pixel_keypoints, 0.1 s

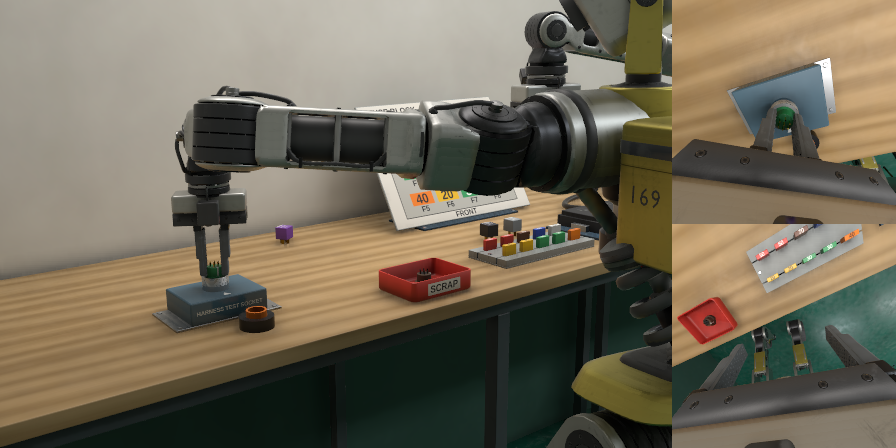R 359 -119 1319, 3 97 23, 93 -11 36, 110. L -192 68 1201, 3 97 23, 100 -4 6, 22. Base. Camera 407, -3 -97 -23

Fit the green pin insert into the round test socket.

R707291500 L373449500385561499372562500 B500500500
